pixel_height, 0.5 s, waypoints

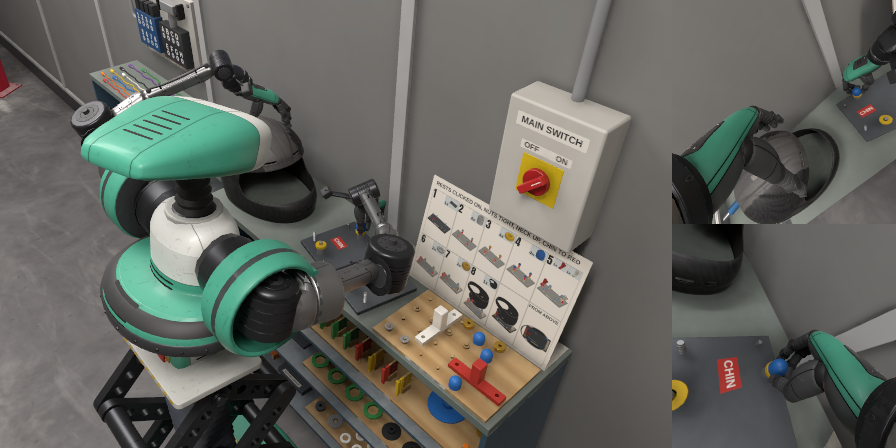R 76 1038 1290, 1 100 0, 21 0 98, 9, tips 22 32 123, 24 67 126, 6 47 118, -10 43 56, -22 42 51. L -184 783 1400, -1 100 0, -86 -1 -51, 96, tips 15 12 123, 21 -106 124, 4 -106 125, -13 -107 122, -28 -104 102. Base. Camera 1095, 0 62 78, 100 0 0

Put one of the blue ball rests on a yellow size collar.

R361225060500499501503t500498500i500503500m500501500r500500500l500500500 L267127311500500500500 B500500500
